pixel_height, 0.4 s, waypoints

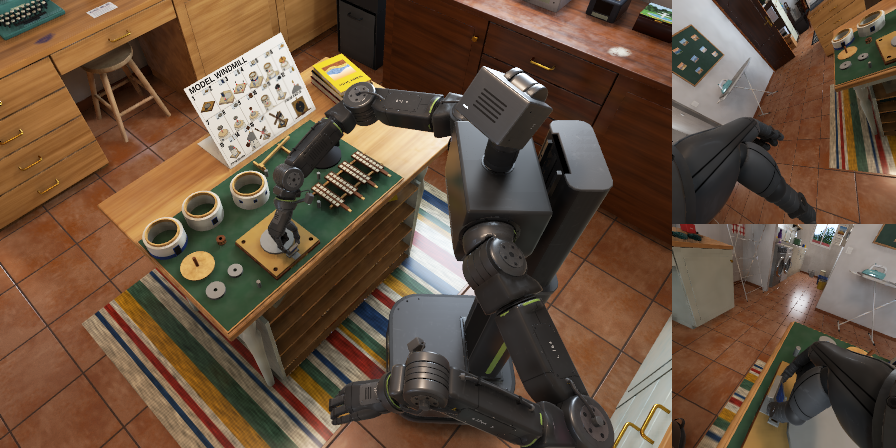R -167 1148 794, 33 91 -23, -70 7 -71, 17, tips 11 18 105, 13 58 106, 5 36 56, -8 35 50, -18 34 45. L 16 922 279, 0 100 0, 100 0 -5, 81, tips 13 10 103, 18 -89 104, 3 -90 105, -11 -90 102, -24 -88 86. Base. Camera 1226, -3 80 60, 100 3 0

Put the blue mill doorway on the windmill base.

R292245077492500507485t501506499i501494499m500500500r500500500l500500500 L361404304500500500500 B500500500
